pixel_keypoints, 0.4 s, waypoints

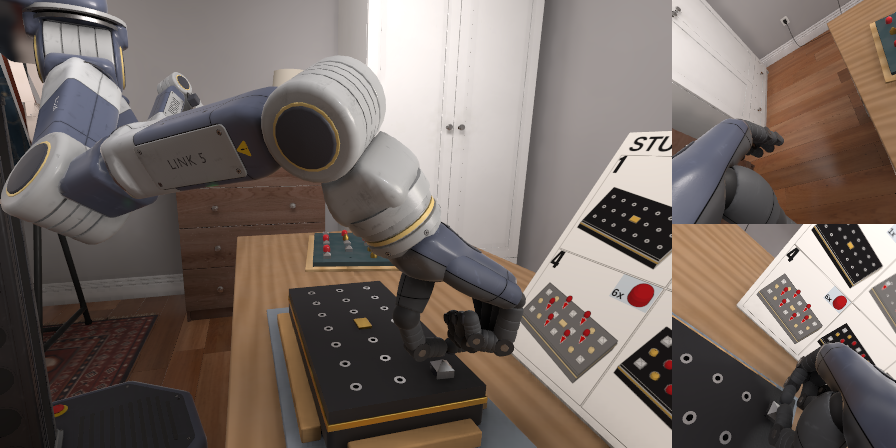R 101 124 328, 0 98 20, 97 -5 23, 0, tips 18 37 103, 20 52 105, 7 43 72, -10 40 64, -21 39 58. L -333 -174 1090, 0 98 20, -85 11 -51, 96, tips 15 12 123, 21 -106 124, 4 -106 125, -13 -107 122, -28 -104 102. Base. Camera 248, 0 -98 -21

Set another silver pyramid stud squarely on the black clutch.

R549456885535598860558594862t499491503i497515503m500500502r500500501l501500502 L383348502366411501405410501
